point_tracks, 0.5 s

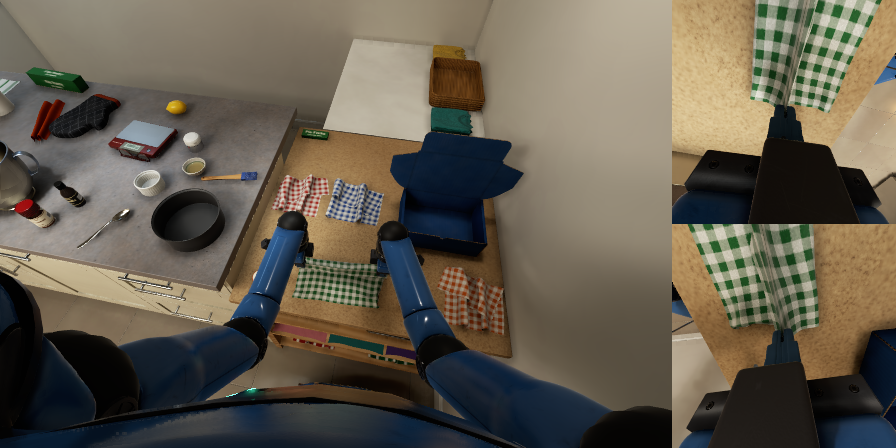R 146 153 945, 0 56 83, 12 -82 55, 2. L -113 126 963, 0 55 83, -12 83 -55, 2. Base. Head 7 56. Camera 949, 0 -56 -83
0: (386.2, 253.2, 0.846)
1: (380.8, 274.1, 0.939)
2: (381.0, 267.9, 0.951)
10: (296.0, 243.5, 0.863)
11: (299.5, 264.9, 0.957)
12: (300.8, 258.8, 0.969)
base: (0.000, 0.000, 0.000)
head: (0.120, 0.979)

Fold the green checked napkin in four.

0: (384.0, 269.2, 0.859)
1: (378.9, 288.3, 0.953)
2: (379.1, 282.1, 0.965)
10: (295.2, 259.4, 0.877)
11: (298.6, 278.9, 0.971)
12: (299.8, 272.9, 0.982)
